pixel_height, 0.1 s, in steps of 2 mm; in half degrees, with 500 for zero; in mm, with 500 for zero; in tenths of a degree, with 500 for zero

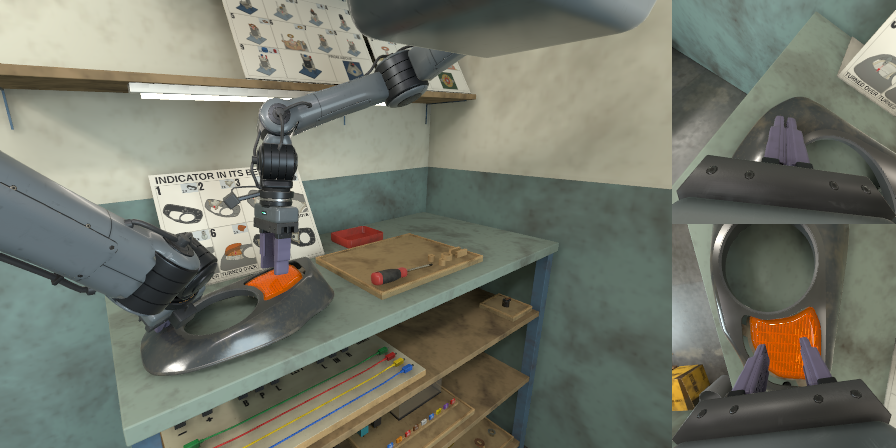R -131 264 659, -7 99 -12, -64 5 77, 44. L -318 320 546, -51 70 49, 56 -17 81, 4. Base. Camera 1217, -1 26 96, 100 2 0

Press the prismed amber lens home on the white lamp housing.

R274265475500499500500 L161322447499500499503 B500500500
